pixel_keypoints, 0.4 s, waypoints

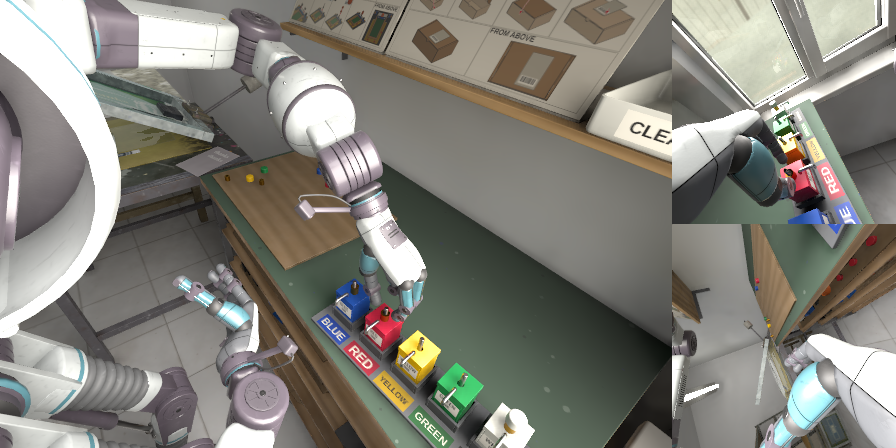R -242 100 641, -69 -72 7, 9 2 100, 119, tips 21 -14 152, 30 130 154, 6 130 154. L 89 140 607, 0 79 61, -72 -42 55, 13, tips 21 -34 153, 23 -81 155, 9 -54 92. Base. Camera 1395, 3 -77 -63

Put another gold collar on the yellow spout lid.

R412652500t500500500i500500500m500500500 L542495524530570518542580525t500499500i499500500m500500501 B500500500
